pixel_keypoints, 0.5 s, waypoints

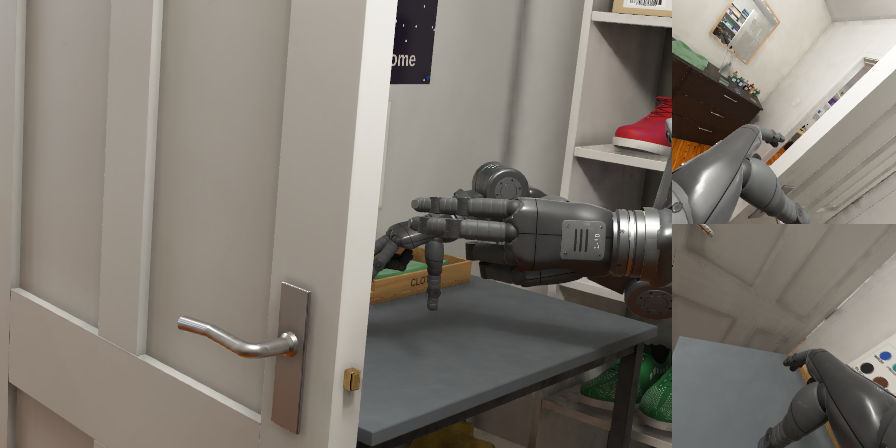R 90 102 1597, -31 94 14, -93 -27 -26, 96, tips 15 -13 123, 24 106 124, 6 106 125, -10 41 66, -21 39 60. L 120 -8 1010, -71 -8 70, 70 0 71, 96, tips 15 12 123, 24 -106 124, 7 -106 125, -10 -40 66, -21 -39 60. Base. Camera 537, 8 -98 -20

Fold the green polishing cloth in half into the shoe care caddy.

R585488500t500500500i500499501m500500500r500500500l500500500 L729507455649460455573475448t500500500i500500500m500501500r500500500l500500500 B500500500
